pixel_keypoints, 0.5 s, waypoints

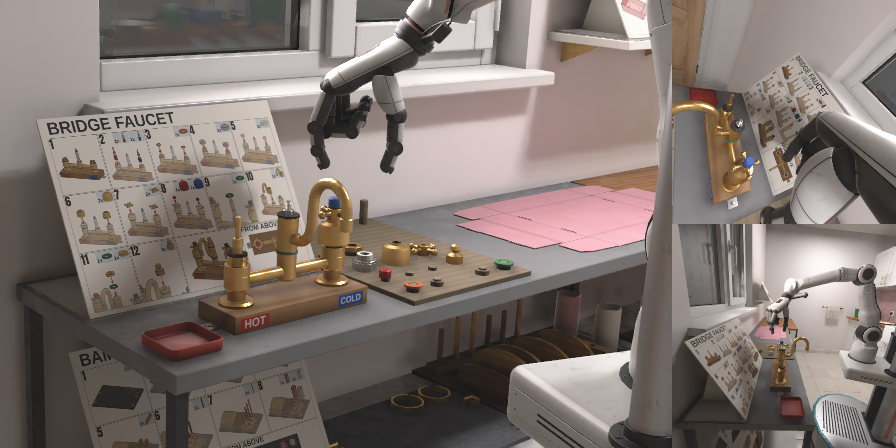R 28 -100 1717, -4 97 23, -100 -6 6, 50, tips 21 16 176, 21 113 177, 9 62 106, -14 57 94, -30 55 85. Base. Camera 559, 4 -96 -26

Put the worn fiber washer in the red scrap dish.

R456288455469411458436408457t502515481i502485480m500500500r500500500l500500499 B500500500
